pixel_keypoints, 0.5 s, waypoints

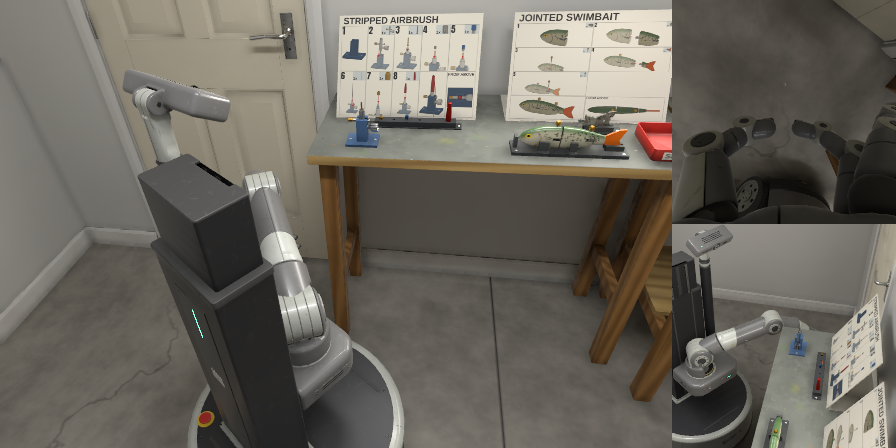R -278 104 1883, 7 78 62, 97 -20 15, 19, tips 0 -22 158, 30 123 158, 0 20 160, -30 125 156. Base. Camera 1471, -7 -79 -62

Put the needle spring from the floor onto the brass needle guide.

R430538541431572540438570539t500500500i500502499m500500500r500500500 B500500500
